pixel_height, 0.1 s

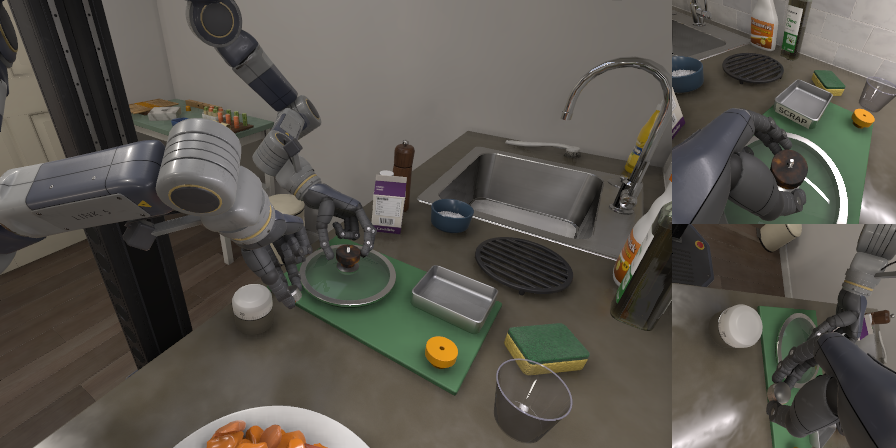R -59 348 397, 39 91 -14, -6 18 98, 19, tips 16 28 124, 24 62 125, 6 62 125, -10 43 56, -22 42 51. L 28 393 560, 14 70 -70, -98 0 -19, 48, tips 15 -14 124, 23 -77 125, 6 -78 125, -10 -41 66, -22 -39 59. Base. Camera 461, 1 52 86, 100 -2 0

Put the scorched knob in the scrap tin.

R288290113500500500485t499510497i499497499m500493497r500499500l500500500 L346250068500500500491t500495500i500506500m500506500r500500500l500500500
